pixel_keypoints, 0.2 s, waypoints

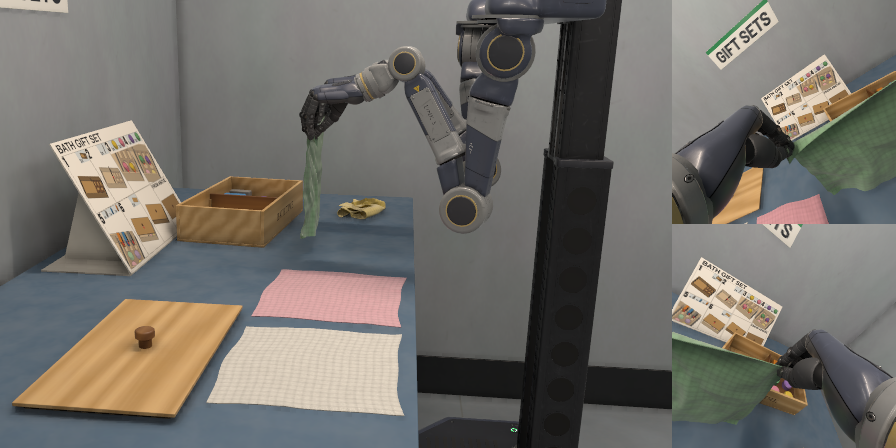R -26 -248 1668, -44 87 24, -86 -48 15, 0, tips 15 49 123, 22 54 127, 2 50 125, -12 47 122, -28 49 109. L -46 -190 1453, -41 84 36, 90 43 2, 0, tips 14 -43 124, 22 -48 125, 6 -50 125, -13 -47 122, -28 -49 109. Base. Camera 475, 2 -97 -26

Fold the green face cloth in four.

R509277500491348500484343500t505530483i496476489m503490495r500500500l500500500 L499286500480368501472362501t506466480i497519490m499510495r500500500l500500500 B500500500
